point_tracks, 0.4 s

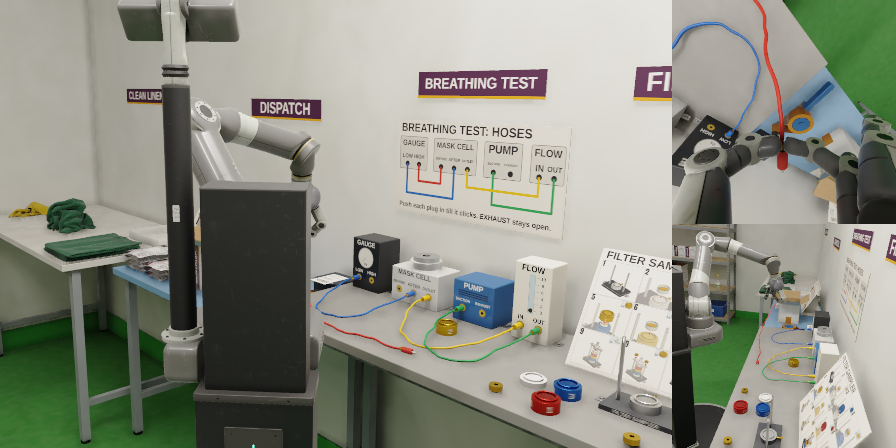R -106 34 1913, -4 87 48, -99 -9 7, 1, tips 0 -15 158, 30 108 170, 0 10 160, -30 95 176. Base. Camera 616, 1 -98 -19
0: (300.2, 198.6, 1.855)
1: (303.0, 234.7, 1.912)
2: (296.0, 234.1, 1.913)
3: (0.000, -0.015, 0.158)
4: (0.030, 0.108, 0.170)
5: (0.000, 0.010, 0.160)
6: (-0.030, 0.095, 0.176)
base: (0.000, 0.000, 0.000)

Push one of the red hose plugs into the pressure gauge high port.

0: (323.5, 218.5, 1.896)
1: (325.9, 253.8, 1.950)
2: (319.9, 252.3, 1.957)
3: (0.000, -0.011, 0.156)
4: (0.030, 0.113, 0.167)
5: (0.000, 0.005, 0.158)
6: (-0.030, 0.104, 0.172)
